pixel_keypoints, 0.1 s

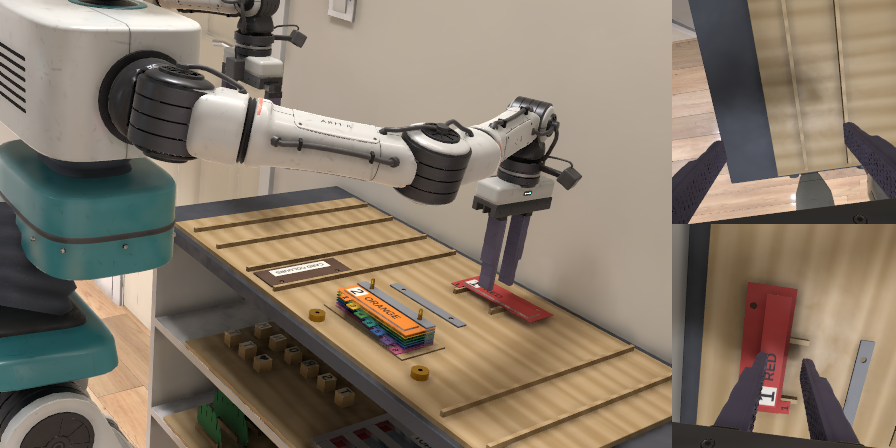R 254 86 1393, -13 93 35, -79 12 -60, 36. L -162 -142 1590, -11 93 35, 59 35 -73, 128. Base. Camera 1399, 11 -93 -35

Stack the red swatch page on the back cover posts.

R678481507676581507652591507 L415284500431399500390365500
